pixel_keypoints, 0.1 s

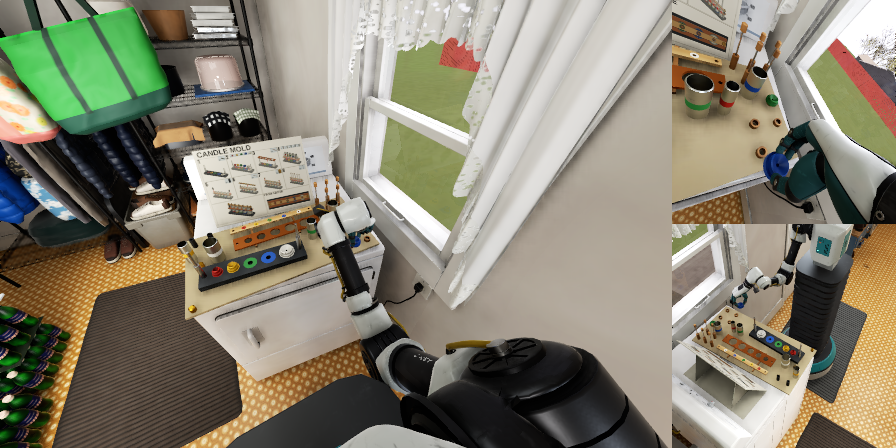R 62 47 749, 0 72 69, 31 -66 69, 27, tips 15 25 124, 24 67 125, 5 68 126, -10 41 58, -21 40 53. Base. Head -26 43. Camera 1558, 0 -73 -69

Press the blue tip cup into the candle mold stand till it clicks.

R523495455519540467522529453t503531489i497484495m500484493r500501499l500501499
